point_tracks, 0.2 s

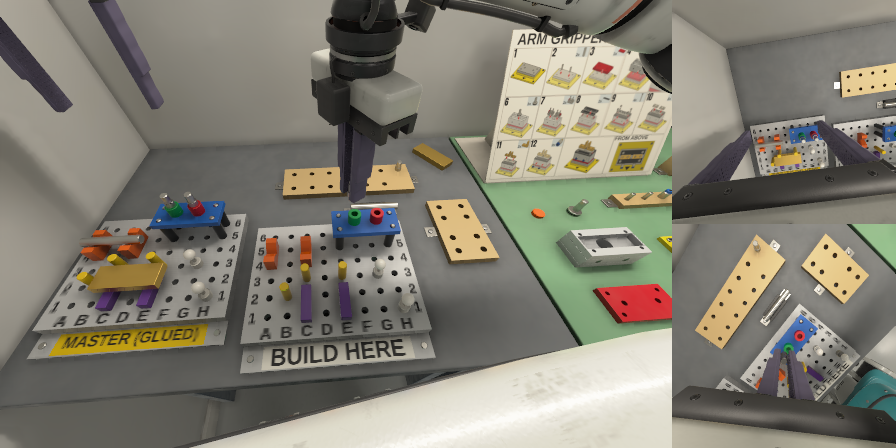R 25 -54 376, 0 62 79, 56 65 -51, 14. L -332 -181 357, 0 62 78, 100 -5 4, 121. Base. Head -12 51. Camera 1254, 0 -63 -78
0: (357.3, 110.1, 0.281)
1: (345.2, 181.0, 0.384)
2: (358.4, 193.7, 0.367)
10: (23.6, -16.7, 0.263)
11: (155.6, 96.5, 0.360)
12: (54.0, 99.6, 0.354)
base: (0.000, 0.000, 0.000)
head: (-0.210, 0.894)

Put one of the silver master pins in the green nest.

0: (361.8, 125.0, 0.289)
1: (351.6, 193.7, 0.388)
2: (359.4, 201.3, 0.378)
10: (23.8, -16.6, 0.264)
11: (155.7, 96.5, 0.361)
12: (54.1, 99.6, 0.354)
